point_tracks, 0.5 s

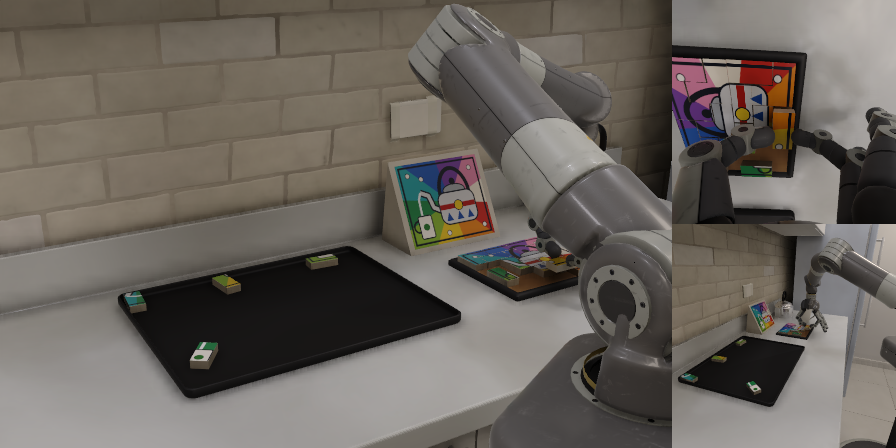R 399 64 1383, 1 94 33, 49 28 -83, 19, tips 0 -23 158, 30 111 168, 0 19 160, -30 109 169. Base. Camera 562, -1 -94 -33
0: (568.5, 193.9, 1.344)
1: (554.5, 255.7, 1.399)
2: (570.6, 262.9, 1.367)
3: (0.000, -0.023, 0.158)
4: (0.030, 0.111, 0.168)
5: (0.000, 0.019, 0.160)
6: (-0.030, 0.109, 0.169)
base: (0.000, 0.000, 0.000)

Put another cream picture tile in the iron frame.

0: (564.8, 199.8, 1.350)
1: (556.0, 263.1, 1.398)
2: (565.9, 267.3, 1.377)
3: (0.000, -0.021, 0.157)
4: (0.030, 0.110, 0.168)
5: (0.000, 0.016, 0.159)
6: (-0.030, 0.110, 0.168)
base: (0.000, 0.000, -0.001)
